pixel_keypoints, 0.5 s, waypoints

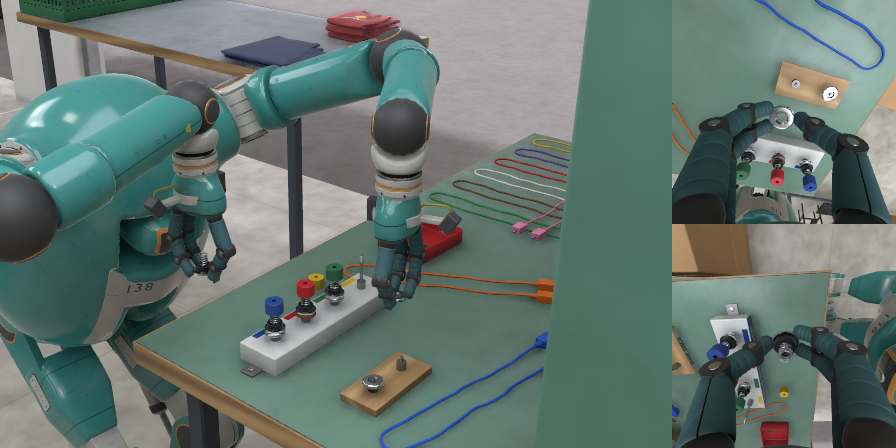R -187 61 1235, 1 91 42, -77 -27 58, 21, tips 0 -20 145, 12 18 146, -12 19 146. L 81 92 1185, 0 91 42, -45 37 -81, 21, tips 0 19 145, 12 -19 146, -12 -19 146. Base. Camera 704, 0 -91 -42

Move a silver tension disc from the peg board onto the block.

R362446500374567503362559496t500508498i500495499m500494498 L546442554545564556542551547t500490497i500507498m500507498 B500500500
